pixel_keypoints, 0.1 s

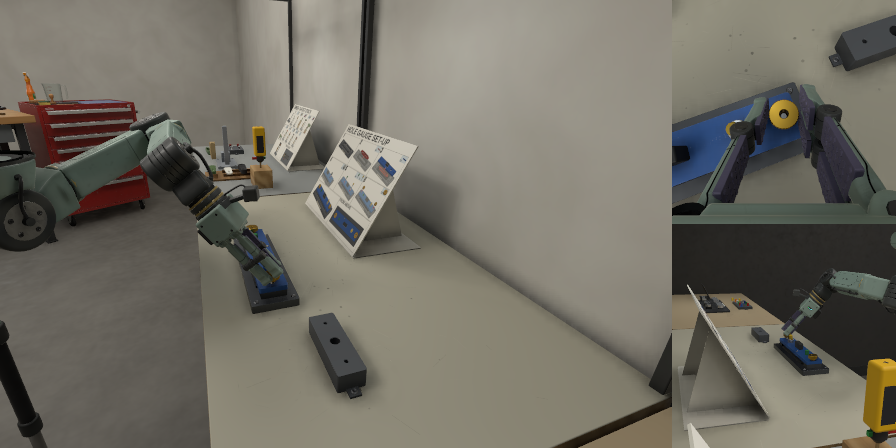R -124 79 682, 62 73 29, 0 38 -93, 29. Camera 1206, 2 -93 -37

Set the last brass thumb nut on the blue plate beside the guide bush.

R388494501434560483432567520
